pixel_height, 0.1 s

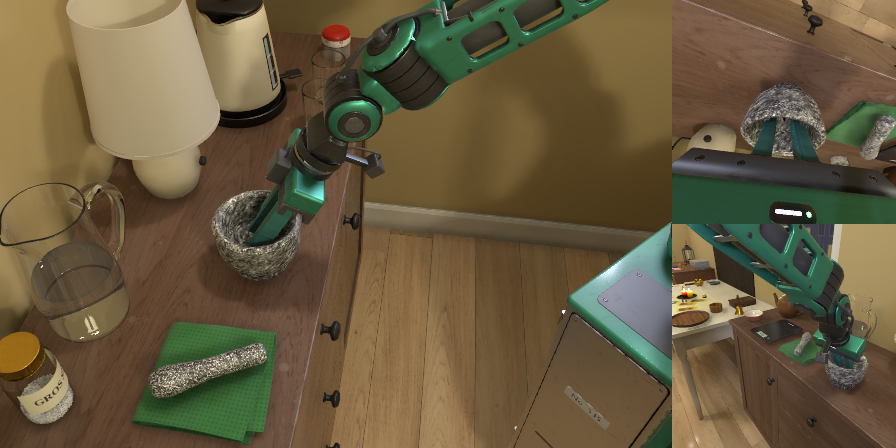R -120 705 641, -50 86 0, 1 0 -100, 24. Camera 762, 0 73 69, 100 0 0

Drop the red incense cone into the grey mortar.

R258231065
